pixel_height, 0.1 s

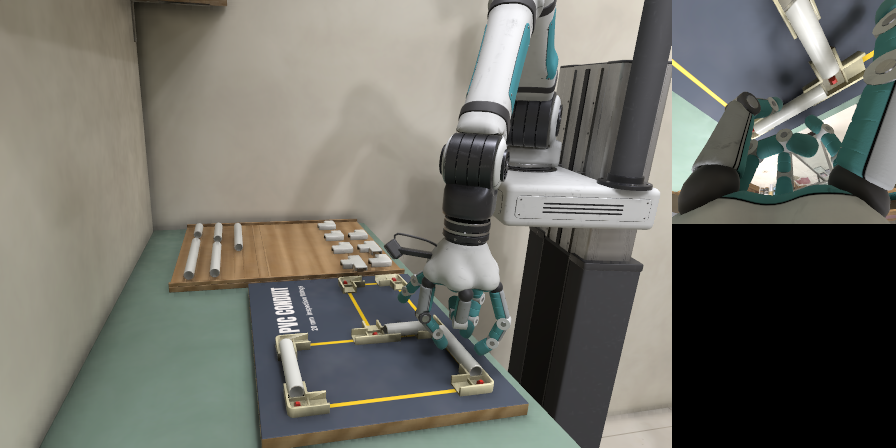R 177 337 580, 0 100 0, 98 0 20, 45, tips 0 -17 147, 111 -36 130, 22 30 147, -22 30 147, 20 6 93. Base. Camera 387, 1 28 96, 100 -3 0

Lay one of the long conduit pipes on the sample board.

R441317073500512500501t500500500i501500499m500501500r499501499l500500500 B500500500
